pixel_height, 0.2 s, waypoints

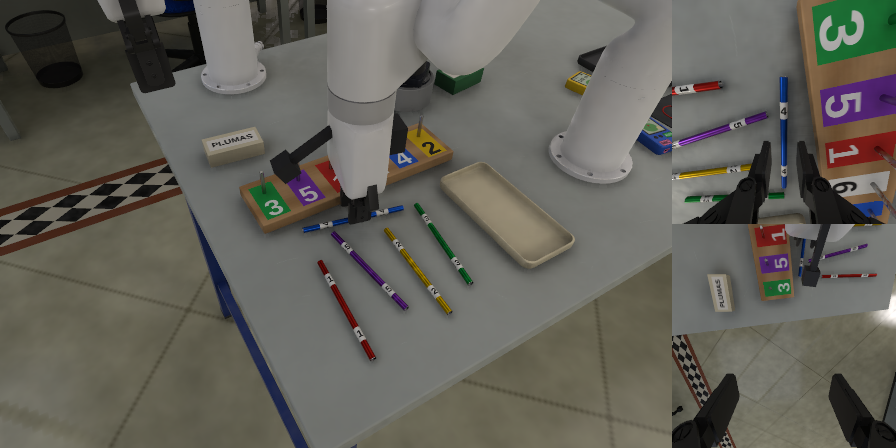R -181 226 429, 5 100 -2, 39 -4 -92, 89. L 31 449 455, 0 100 1, -30 -1 95, 27. Camera 491, 1 74 67, 100 -1 0

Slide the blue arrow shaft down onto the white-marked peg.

L354207026499501501500
